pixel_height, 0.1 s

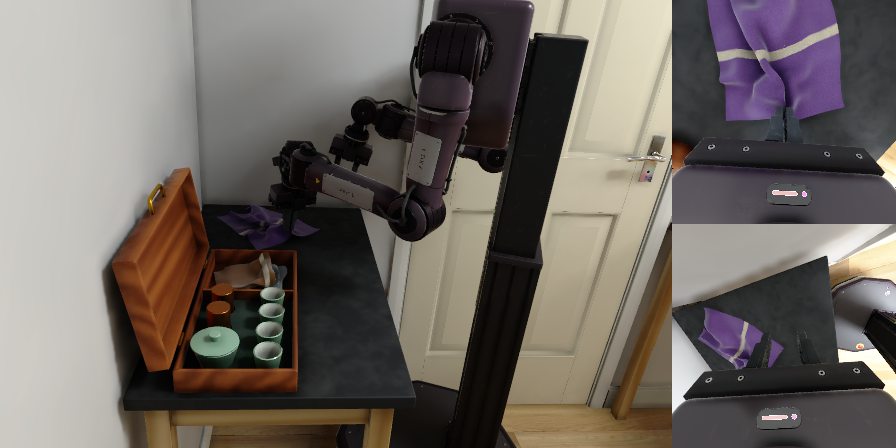R 42 482 1351, -25 97 3, 96 25 -13, 37. L -89 559 1204, -11 97 20, 87 0 50, 3. Base. Camera 600, 3 41 91, 100 -6 0

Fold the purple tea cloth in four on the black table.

R340180118 L294227040501496501501 B500500500
